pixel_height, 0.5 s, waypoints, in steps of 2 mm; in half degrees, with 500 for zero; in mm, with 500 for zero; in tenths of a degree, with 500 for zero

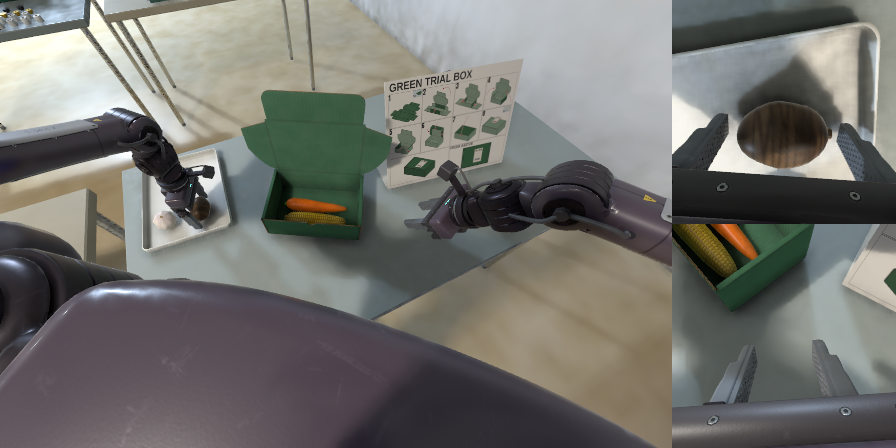R 190 492 308, -37 82 44, 66 -10 75, 50. L -401 615 402, 0 100 0, 13 0 -99, 100. Base. Camera 1440, 0 87 50, 100 0 0

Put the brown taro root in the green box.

R417214474 L200209411500500500495 B500500500
